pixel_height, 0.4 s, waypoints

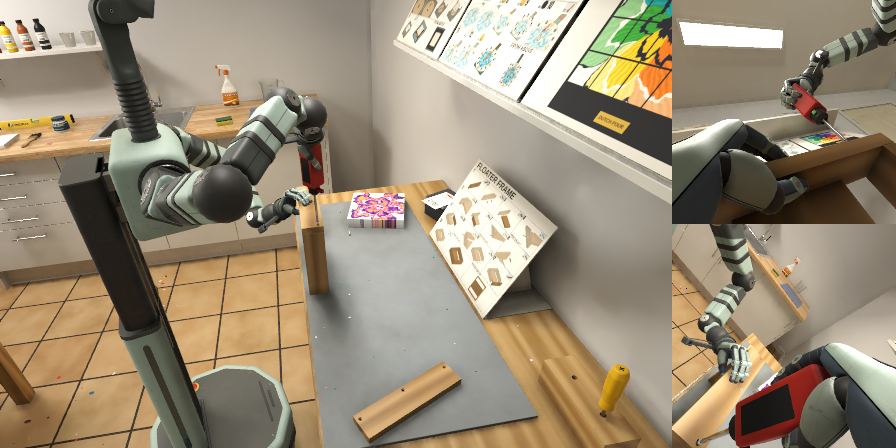R -99 408 937, -2 99 15, -14 -16 98, 26, tips -16 18 97, 18 51 103, 6 61 105, -12 61 102. L -129 585 1046, 72 3 -70, -5 100 0, 12, tips 13 -26 104, 14 -50 105, 4 -51 105, -10 -52 102. Base. Camera 816, -3 53 85, 100 7 0

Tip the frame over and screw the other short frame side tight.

R306171391499501502485t532548479i499480490m498484494r502492498 L304206231500500500488t505467483i503518492m500511495r500504498 B500500500
